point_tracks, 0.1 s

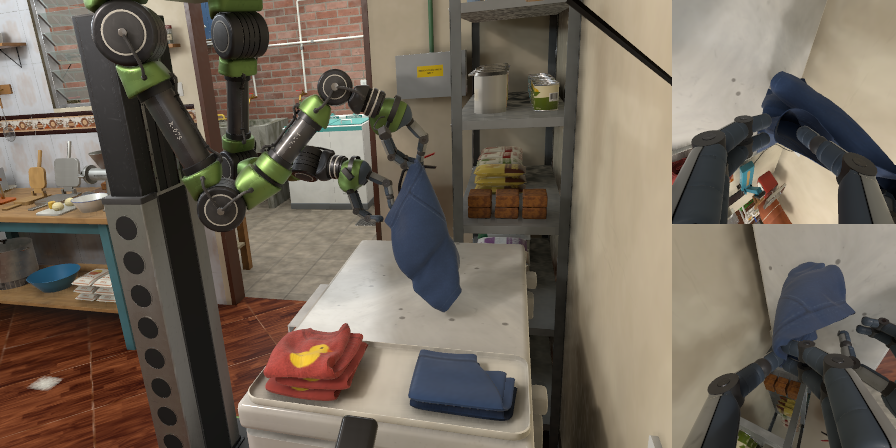R 174 -140 1157, 52 75 41, -84 36 41, 0, tips 0 -9 145, 12 6 147, -12 4 147. L 114 -33 1258, 61 75 -25, 68 -66 -31, 28, tips 0 23 146, 12 -22 146, -12 -22 146. Base. Camera 598, -9 -95 -30
0: (387.8, 113.8, 1.108)
1: (418.0, 157.5, 1.153)
2: (409.8, 161.2, 1.161)
3: (0.000, -0.009, 0.145)
4: (0.012, 0.006, 0.147)
5: (-0.012, 0.004, 0.147)
10: (351.4, 173.0, 1.288)
11: (389.7, 202.6, 1.250)
12: (375.4, 216.1, 1.265)
13: (0.000, 0.023, 0.146)
14: (0.012, -0.022, 0.146)
15: (-0.012, -0.022, 0.146)
base: (0.000, 0.000, 0.000)

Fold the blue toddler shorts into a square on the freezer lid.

0: (387.8, 113.7, 1.108)
1: (417.9, 157.4, 1.153)
2: (409.8, 161.1, 1.161)
3: (0.000, 0.002, 0.141)
4: (0.012, -0.003, 0.143)
5: (-0.012, -0.005, 0.143)
10: (350.0, 175.1, 1.283)
11: (389.7, 203.6, 1.247)
12: (376.7, 217.3, 1.267)
